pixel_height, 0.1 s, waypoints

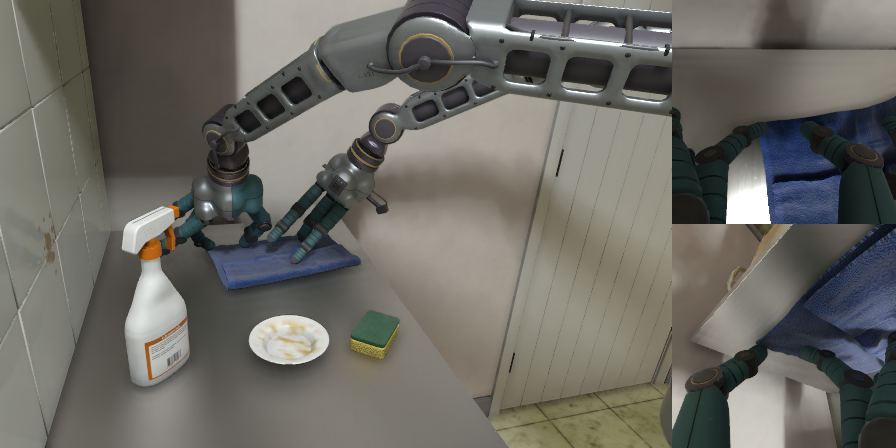R -31 524 1190, -47 86 22, -42 0 -91, 56, tips 0 -44 232, 37 164 207, 0 41 235, -37 164 206. L -234 524 1088, -13 88 45, 96 0 27, 55, tips 0 43 232, 37 -164 207, 0 -40 235, -37 -164 207. Camera 553, 2 39 92, 100 -5 0

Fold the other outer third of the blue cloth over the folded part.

R311229025499500500462t500521500i500500500m500480500r500500500 L229241025500500500466t500483500i500499499m500519500r500501500
